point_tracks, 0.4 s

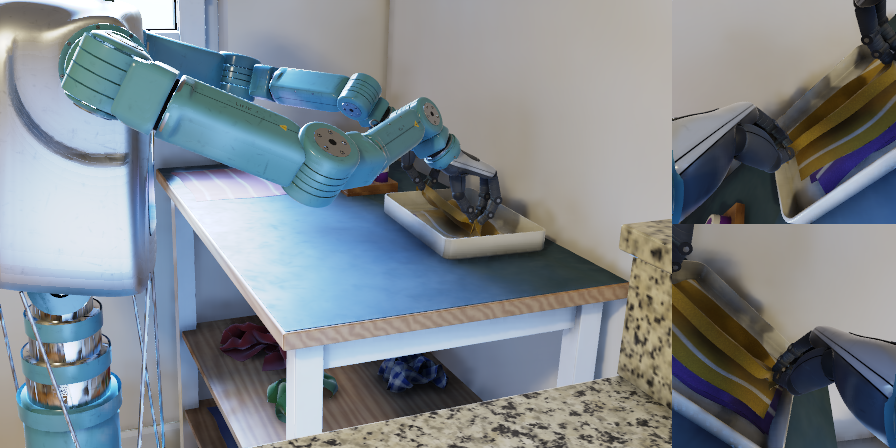R 247 -13 1513, 12 93 35, 94 -22 26, 0, tips 16 45 122, 23 55 125, 4 53 123. L 172 -78 1685, 13 93 35, -94 23 -26, 0, tips 16 -45 121, 20 -58 125, 4 -55 123. Base. Camera 508, 2 -95 -31
0: (470.2, 150.8, 1.471)
1: (469.3, 216.9, 1.510)
2: (479.4, 214.5, 1.515)
3: (0.016, 0.045, 0.122)
4: (0.023, 0.055, 0.125)
5: (0.004, 0.053, 0.123)
10: (416.2, 125.0, 1.643)
11: (417.2, 184.9, 1.683)
12: (426.4, 182.7, 1.688)
13: (0.016, -0.045, 0.121)
14: (0.020, -0.058, 0.125)
15: (0.004, -0.055, 0.123)
base: (0.000, 0.000, 0.000)

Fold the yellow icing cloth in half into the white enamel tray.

0: (470.3, 143.8, 1.467)
1: (476.2, 208.9, 1.509)
2: (486.2, 205.3, 1.514)
3: (0.018, 0.062, 0.113)
4: (0.020, 0.040, 0.118)
5: (0.004, 0.048, 0.121)
10: (418.5, 116.2, 1.639)
11: (425.0, 175.2, 1.682)
12: (434.1, 172.1, 1.687)
13: (0.018, -0.062, 0.113)
14: (0.020, -0.043, 0.119)
15: (0.004, -0.053, 0.122)
